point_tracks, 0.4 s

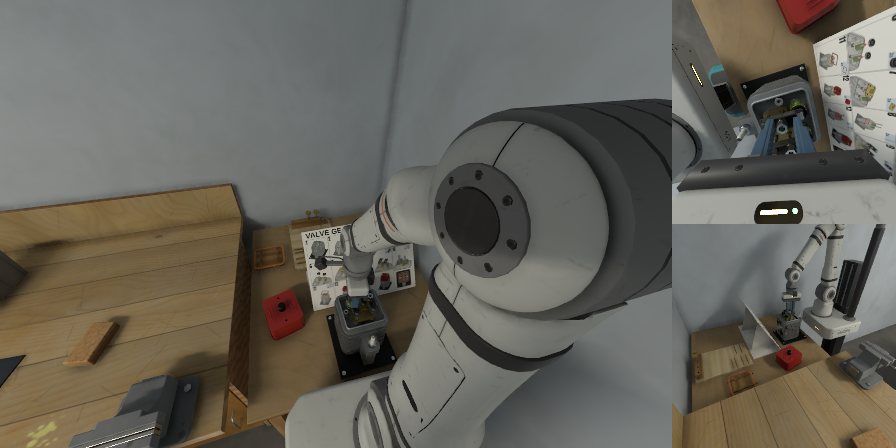R 49 207 626, 0 77 64, -6 -64 77, 26. Base. Camera 785, 0 -77 -64
0: (355.3, 269.5, 0.550)
1: (353.6, 304.4, 0.609)
2: (351.7, 289.7, 0.644)
base: (0.000, 0.000, 0.000)

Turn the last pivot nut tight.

0: (355.6, 269.5, 0.549)
1: (360.0, 301.1, 0.616)
2: (345.9, 292.6, 0.636)
